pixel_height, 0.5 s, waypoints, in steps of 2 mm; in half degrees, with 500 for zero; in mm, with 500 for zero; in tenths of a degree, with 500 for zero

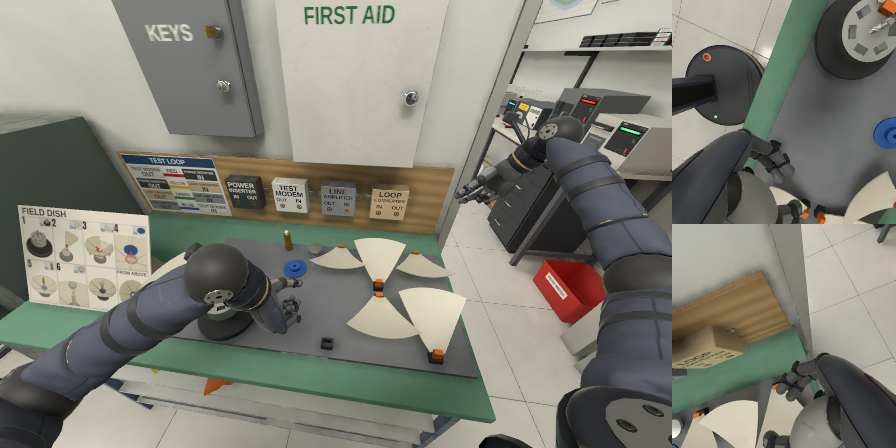R 353 318 549, -79 61 -4, 48 66 58, 41, tips 15 19 124, 23 75 125, 6 75 125, -10 40 66, -22 39 60. L -87 406 289, 51 49 71, 24 -87 42, 26, tips 15 -26 124, 24 -67 125, 7 -67 125, -10 -40 66, -21 -39 60. Base. Camera 1469, 0 61 79, 100 0 0

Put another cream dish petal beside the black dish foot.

R461194575500500500501t500500500i500500500m500500500r500500500l500500500 L353320508499500499501m500500500r500500500l500500500 B500500500
